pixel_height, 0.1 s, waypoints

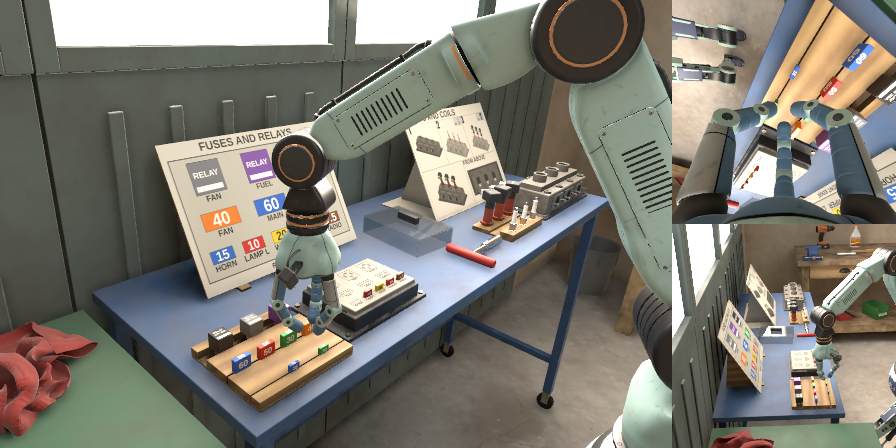R -20 427 650, 5 100 -4, -72 6 69, 19, tips 0 -18 146, 15 9 146, -15 9 146. Base. Camera 507, 2 38 92, 100 -4 0

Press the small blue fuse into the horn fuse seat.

R296336069499500500499t500501500i500500500m500500500
